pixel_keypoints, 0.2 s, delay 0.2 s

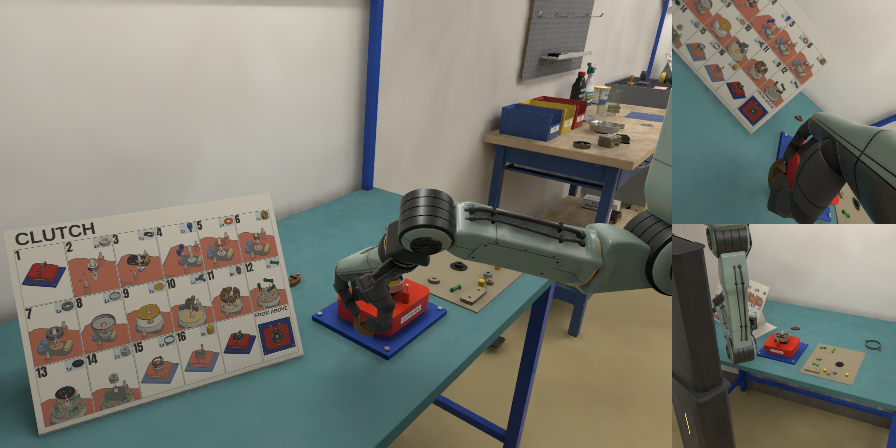R 48 161 861, 8 87 48, -59 -35 73, 14, tips 23 33 130, 23 77 131, 8 54 75, -14 51 67. Base. Camera 587, 3 -92 -39

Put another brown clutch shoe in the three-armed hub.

R533484587539575586533567574t501509496i502490495m500499501r500499501 B500500500
